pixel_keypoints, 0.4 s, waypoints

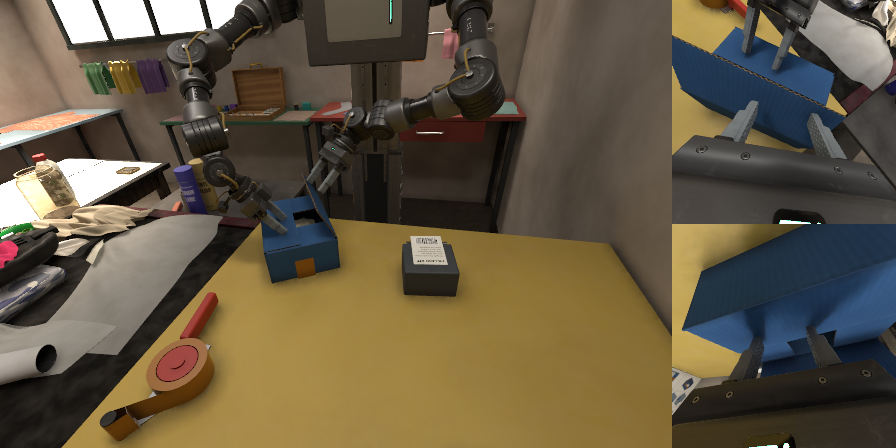R -146 -3 845, 63 60 49, -14 -53 84, 60. L -55 -117 910, -59 80 11, -47 -46 76, 70. Base. Camera 1366, -8 -84 -54

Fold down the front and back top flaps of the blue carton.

R412456504446511504446488503 L499395505468436507482455500 B500500500
